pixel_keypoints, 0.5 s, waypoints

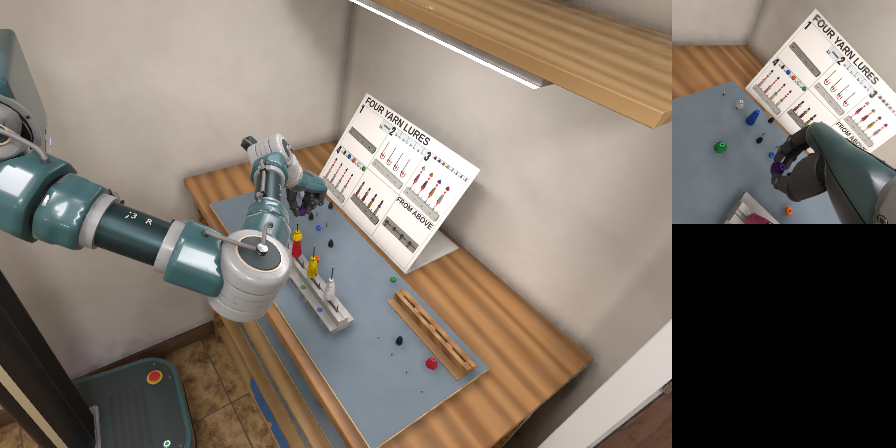R -81 -37 1009, -9 75 66, 71 -41 57, 12, tips 15 31 125, 24 59 126, 6 57 126, -10 41 60, -21 41 54. Camera 750, 10 -75 -66

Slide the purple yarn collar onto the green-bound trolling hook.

R485423372478494386485489379t500506499i499497499m500496498r500500501l500500500
